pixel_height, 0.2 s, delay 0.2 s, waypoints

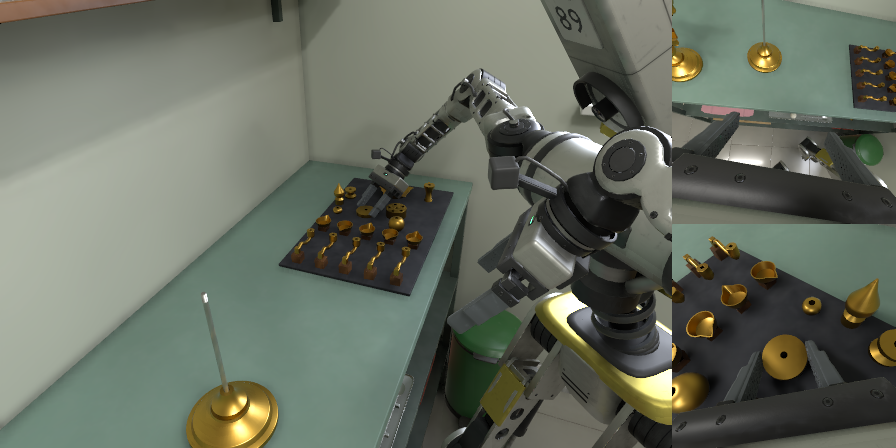R 68 639 1144, -63 69 -35, -49 0 87, 55. L 150 338 410, -50 82 28, 50 0 87, 110. Base. Camera 665, -2 52 86, 100 3 0

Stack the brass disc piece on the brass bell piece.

R366203042500499500490 L476287326500500500500 B500500500
